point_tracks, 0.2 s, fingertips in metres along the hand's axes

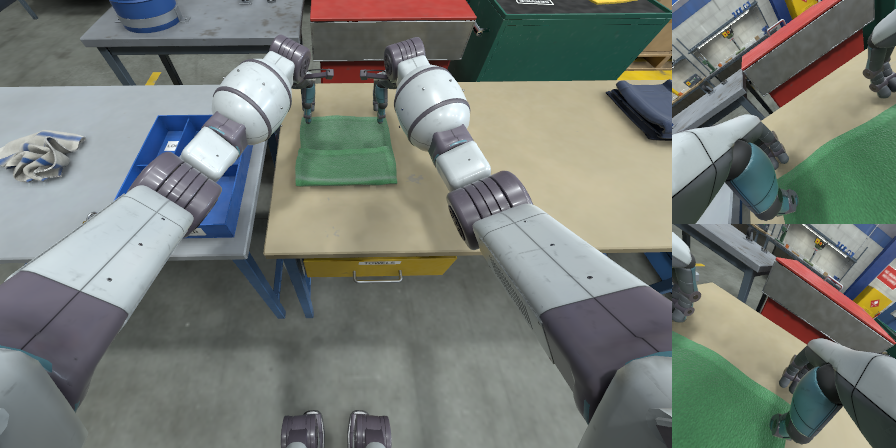R 149 -384 926, 0 55 83, 0 -83 55, 45, tips 21 25 153, 30 90 154, 6 90 155. L -92 -381 921, 0 56 83, 0 83 -56, 45, tips 21 -25 153, 30 -91 155, 6 -91 154. Base. Head 0 58. Camera 1439, 0 -53 -85
0: (383.7, 75.3, 0.826)
1: (379.4, 116.5, 0.908)
2: (377.6, 105.1, 0.944)
3 thumb: (0.021, 0.025, 0.153)
4 index: (0.030, 0.090, 0.154)
5 middle: (0.006, 0.090, 0.155)
10: (304.4, 75.1, 0.822)
11: (307.3, 116.7, 0.903)
12: (308.3, 105.3, 0.940)
13 thumb: (0.021, -0.025, 0.153)
14 index: (0.030, -0.091, 0.155)
15 middle: (0.006, -0.091, 0.154)
base: (0.000, 0.000, 0.000)
head: (0.001, 1.013)

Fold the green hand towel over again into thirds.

0: (383.6, 75.4, 0.828)
1: (379.3, 116.6, 0.910)
2: (377.6, 105.1, 0.945)
4 index: (0.030, 0.091, 0.154)
10: (304.5, 75.5, 0.823)
11: (307.3, 117.0, 0.904)
12: (308.4, 105.6, 0.941)
13 thumb: (0.021, -0.026, 0.153)
head: (0.003, 1.014)
